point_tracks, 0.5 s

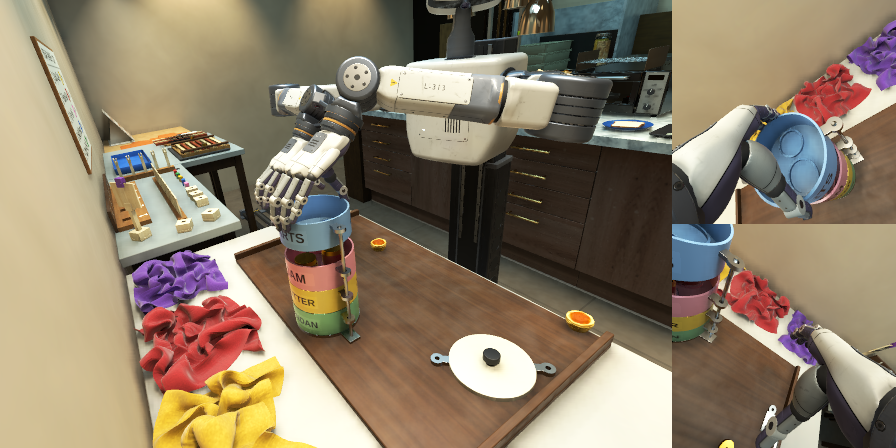R -99 -62 848, 10 89 44, -83 32 -46, 96, tips 15 -30 112, 21 123 113, 4 123 114, -12 124 110, -29 119 91. L -42 -22 624, 8 90 44, 83 -30 47, 96, tips 15 23 117, 21 -115 119, 5 -114 122, -12 -110 120, -28 -106 101. Base. Camera 488, -10 -90 -43
0: (285.5, 147.4, 0.795)
1: (314.5, 190.3, 0.875)
2: (271.4, 204.3, 0.822)
3: (0.015, -0.030, 0.112)
4: (0.021, 0.123, 0.113)
5: (0.004, 0.123, 0.114)
6: (-0.012, 0.124, 0.110)
7: (-0.029, 0.119, 0.091)
10: (302.8, 142.4, 0.571)
11: (338.2, 201.5, 0.651)
12: (281.1, 220.6, 0.596)
13: (0.015, 0.023, 0.117)
14: (0.021, -0.115, 0.119)
15: (0.005, -0.114, 0.122)
16: (-0.012, -0.110, 0.120)
17: (-0.028, -0.106, 0.101)
base: (0.000, 0.000, 0.000)

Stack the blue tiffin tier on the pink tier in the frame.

0: (285.6, 147.3, 0.795)
1: (314.5, 190.2, 0.875)
2: (271.5, 204.2, 0.822)
4: (0.021, 0.123, 0.112)
5: (0.004, 0.124, 0.114)
6: (-0.013, 0.125, 0.110)
7: (-0.029, 0.120, 0.089)
10: (304.0, 146.7, 0.574)
11: (339.1, 205.0, 0.654)
12: (282.4, 224.3, 0.599)
13: (0.012, 0.011, 0.121)
14: (0.018, -0.102, 0.123)
15: (0.005, -0.107, 0.123)
16: (-0.010, -0.103, 0.122)
17: (-0.028, -0.105, 0.102)
